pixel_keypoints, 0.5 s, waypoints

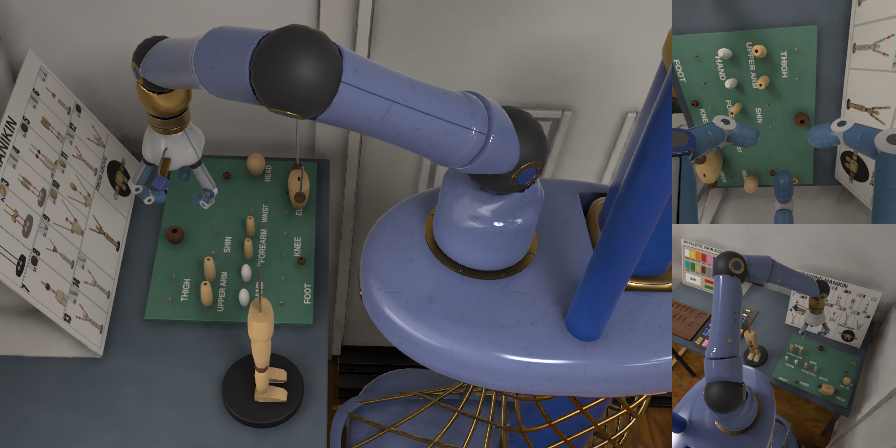R -239 -46 1343, -2 66 75, -83 -43 35, 47, tips 0 -32 133, 27 16 133, -27 16 133. Base. Camera 1160, 5 -66 -75

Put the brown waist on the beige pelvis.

R328402579351488576321468571t500500500i500500500m500500500
